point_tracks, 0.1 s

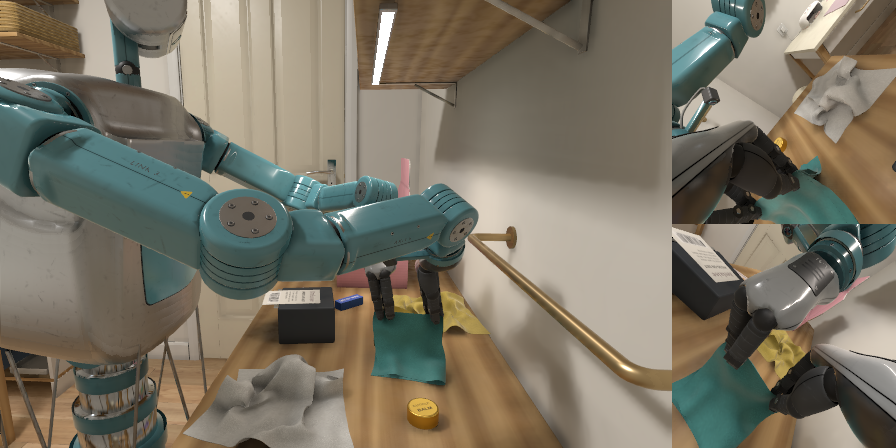R 170 154 700, 15 97 21, 6 -22 97, 0, tips 15 38 126, 22 50 126, 4 50 126. L 83 154 707, 14 98 15, 6 -16 99, 0, tips 14 -34 125, 21 -48 125, 4 -50 126. Base. Camera 378, 0 -98 -19
0: (425.9, 245.9, 0.675)
1: (433.6, 314.2, 0.691)
2: (431.6, 309.2, 0.710)
3: (0.015, 0.038, 0.126)
4: (0.022, 0.050, 0.126)
5: (0.004, 0.050, 0.126)
10: (373.2, 244.5, 0.689)
11: (381.8, 308.6, 0.717)
12: (382.5, 312.9, 0.697)
13: (0.014, -0.034, 0.125)
14: (0.021, -0.048, 0.125)
15: (0.004, -0.050, 0.126)
base: (0.000, 0.000, 0.000)

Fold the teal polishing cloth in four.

0: (426.0, 235.8, 0.674)
1: (433.7, 304.4, 0.689)
2: (431.7, 299.7, 0.709)
3: (0.016, 0.053, 0.121)
4: (0.021, 0.043, 0.123)
5: (0.005, 0.047, 0.124)
10: (373.4, 234.5, 0.688)
11: (381.9, 299.2, 0.715)
12: (382.5, 303.2, 0.696)
13: (0.016, -0.050, 0.121)
14: (0.020, -0.042, 0.122)
15: (0.004, -0.045, 0.124)
